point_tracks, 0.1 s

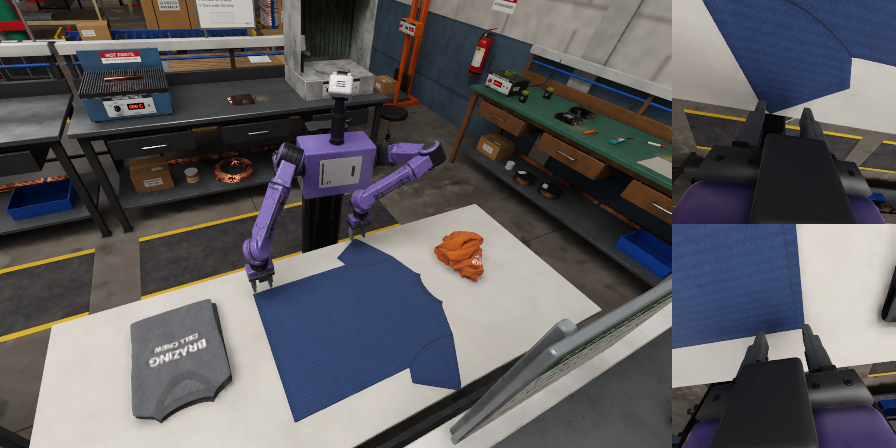R -282 236 1221, -7 73 68, -90 24 -36, 50. L 97 52 1461, -7 74 67, -90 24 -36, 50. Base. Camera 1909, 7 -74 -67
0: (258.4, 264.4, 1.140)
1: (270.2, 281.7, 1.233)
2: (252.2, 287.5, 1.208)
10: (359.2, 214.5, 1.380)
11: (349.3, 236.3, 1.448)
12: (362.7, 232.4, 1.473)
base: (0.000, 0.000, 0.000)

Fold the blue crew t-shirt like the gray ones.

0: (258.7, 266.7, 1.151)
1: (270.4, 283.8, 1.245)
2: (252.6, 289.6, 1.220)
10: (359.0, 217.1, 1.391)
11: (349.2, 238.6, 1.459)
12: (362.5, 234.7, 1.484)
